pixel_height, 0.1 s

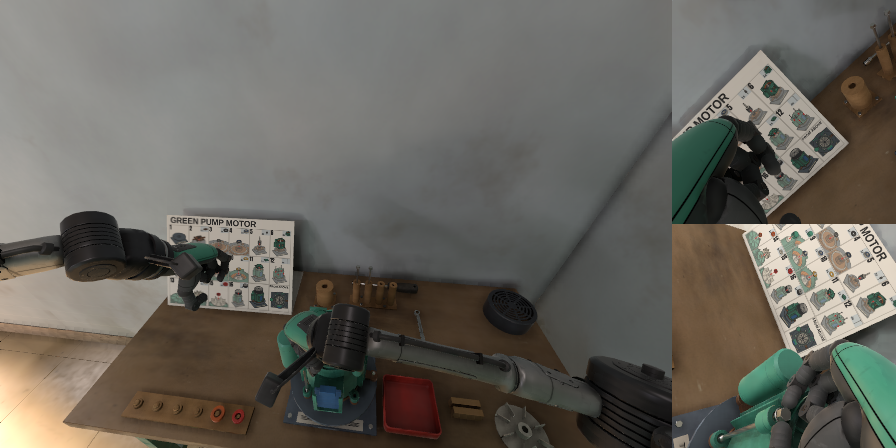R -61 483 245, 1 100 0, -62 1 78, 5, tips 18 33 105, 19 61 107, 7 45 76, -10 41 69, -21 39 62. L -237 376 319, 1 100 1, -26 1 -97, 21, tips 17 -22 106, 17 -72 107, 7 -43 74, -10 -40 66, -21 -39 60. Base. Camera 692, 0 57 82, 100 0 0

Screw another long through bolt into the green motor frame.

R304358209500500500498t490502501i509498500m500500499r500500500l500500500 L212290317500500500501i500500500m500499499r500500499l501500499 B500500500
